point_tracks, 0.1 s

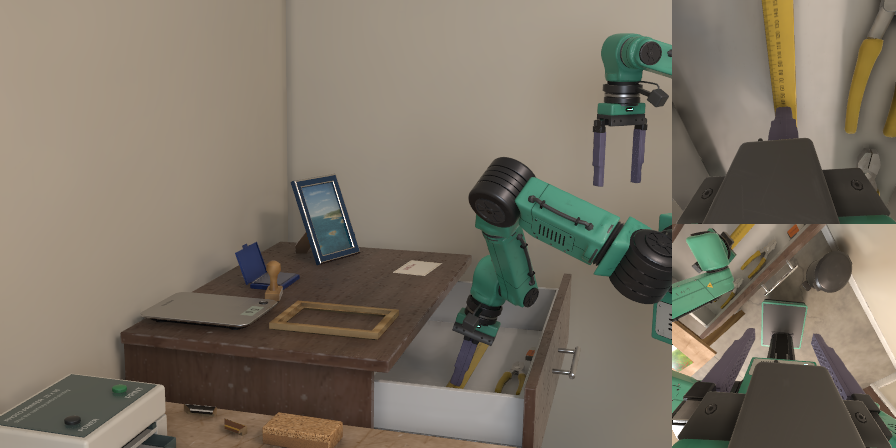R 519 -85 1746, 0 98 20, 89 -9 45, 80. L 240 306 1872, -28 91 31, 91 36 -23, 0. Camera 1378, 0 -98 -20
0: (620.2, 111.7, 1.723)
1: (595.7, 179.0, 1.724)
2: (636.7, 175.2, 1.769)
10: (475.9, 324.4, 1.835)
11: (461.1, 379.5, 1.870)
12: (451.6, 375.6, 1.875)

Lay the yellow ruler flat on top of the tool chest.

0: (619.9, 111.7, 1.723)
1: (595.4, 178.9, 1.724)
2: (636.4, 175.2, 1.769)
10: (472.0, 317.3, 1.835)
11: (465.3, 375.7, 1.861)
12: (455.4, 373.0, 1.866)
